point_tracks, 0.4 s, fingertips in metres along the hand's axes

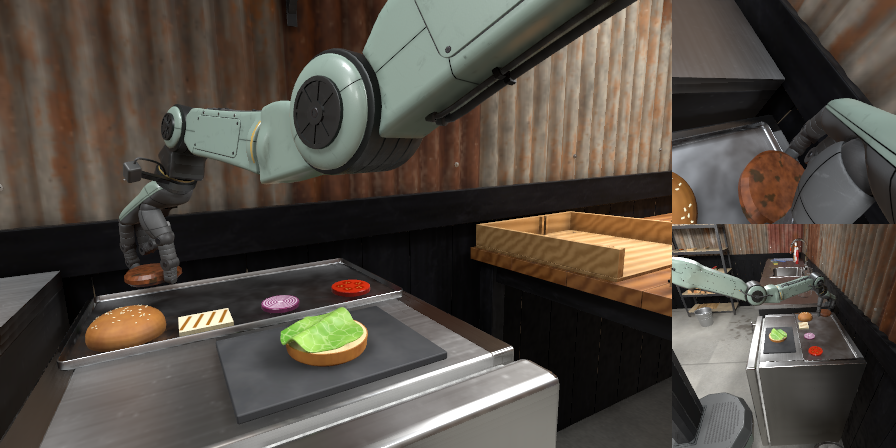R -327 81 658, 5 99 16, -86 -5 51, 55, tips 20 5 149, 19 105 150, 8 53 76, -14 51 68. Camera 240, -4 -99 -16
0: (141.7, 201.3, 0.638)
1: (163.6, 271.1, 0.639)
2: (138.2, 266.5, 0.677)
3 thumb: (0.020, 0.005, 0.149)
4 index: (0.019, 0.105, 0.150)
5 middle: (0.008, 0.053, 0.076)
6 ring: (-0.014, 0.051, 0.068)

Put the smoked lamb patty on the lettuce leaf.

0: (140.1, 190.2, 0.635)
1: (159.6, 260.0, 0.638)
2: (139.0, 256.9, 0.670)
3 thumb: (0.020, 0.019, 0.149)
4 index: (0.020, 0.090, 0.150)
5 middle: (0.008, 0.055, 0.076)
